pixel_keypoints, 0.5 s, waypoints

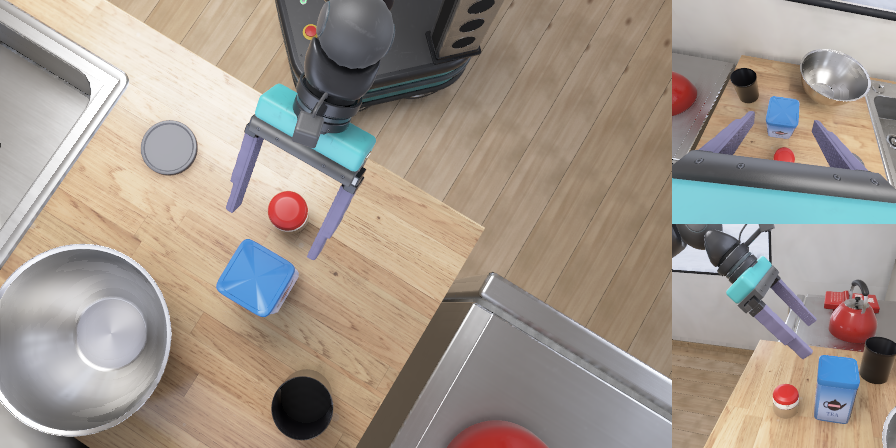R -75 0 726, -35 70 62, -86 -50 7, 108. Camera 1842, 0 -14 -99

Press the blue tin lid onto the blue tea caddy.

done
